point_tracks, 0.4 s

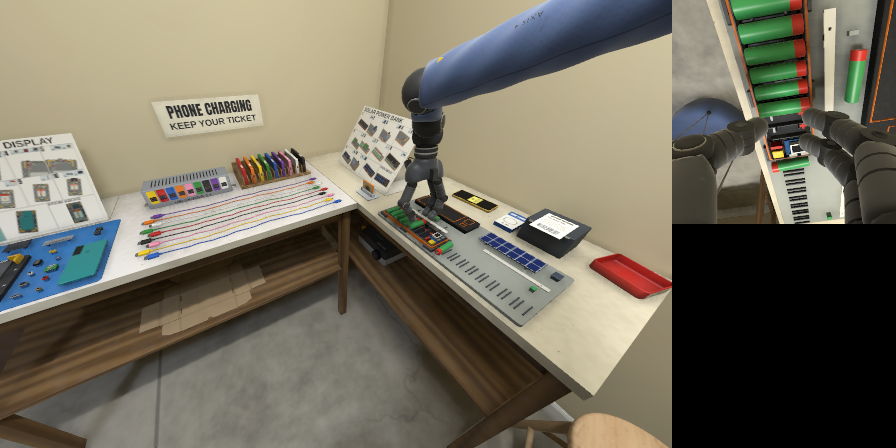R 263 -31 708, 11 87 49, 95 -23 20, 35, tips 0 -29 176, 15 29 178, -15 28 178. Camera 476, 0 -80 -60
0: (422.7, 175.7, 0.650)
1: (411.9, 215.0, 0.702)
2: (427.2, 211.2, 0.713)
3: (0.000, -0.029, 0.176)
4: (0.015, 0.029, 0.178)
5: (-0.015, 0.028, 0.178)

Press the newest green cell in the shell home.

0: (421.3, 175.4, 0.658)
1: (412.4, 214.9, 0.705)
2: (426.7, 211.6, 0.714)
3: (0.000, -0.024, 0.175)
4: (0.015, 0.025, 0.177)
5: (-0.015, 0.025, 0.177)
